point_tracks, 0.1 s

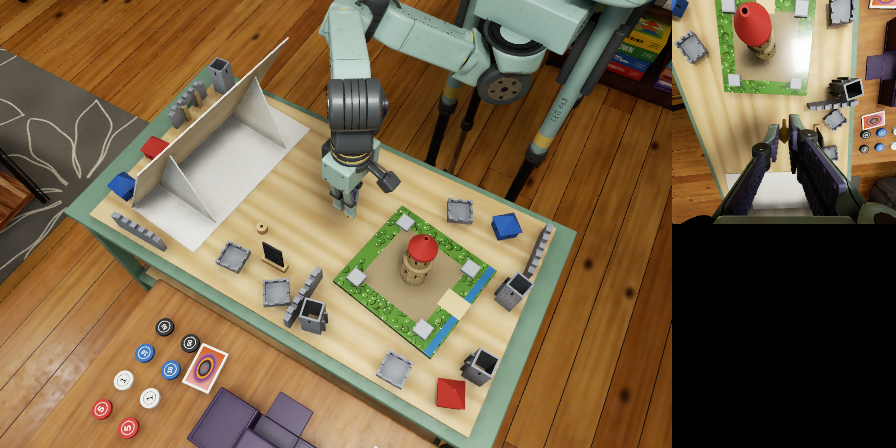R 22 -41 872, -1 48 88, -62 69 -38, 11. Base. Camera 985, 0 -48 -88
0: (349.9, 159.7, 0.767)
1: (353.1, 194.1, 0.878)
2: (342.3, 206.0, 0.866)
base: (0.000, 0.000, 0.000)

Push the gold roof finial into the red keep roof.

0: (378.9, 157.2, 0.736)
1: (376.9, 195.3, 0.845)
2: (370.0, 203.2, 0.837)
